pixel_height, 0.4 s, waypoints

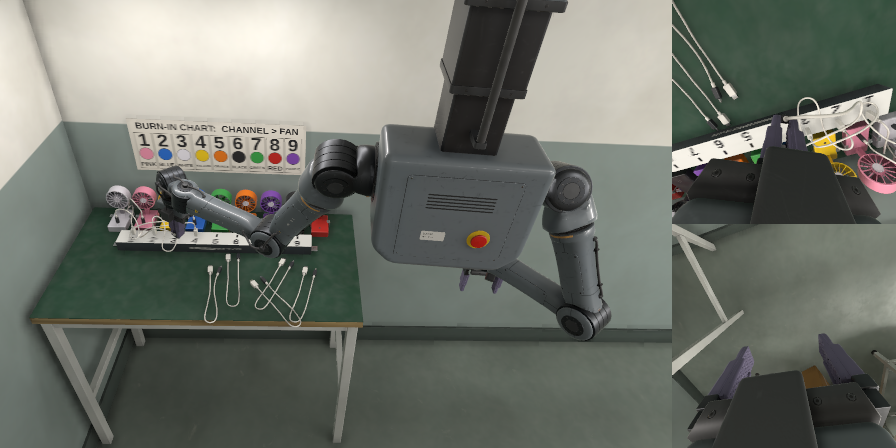R 526 1072 1035, 0 100 0, 100 0 -4, 94. L -441 1003 1151, -7 100 5, -90 -8 42, 11. Base. Camera 1133, 4 63 77, 100 -7 0

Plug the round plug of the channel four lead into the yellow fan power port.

R477286061 L174228137494530509489 B500500500
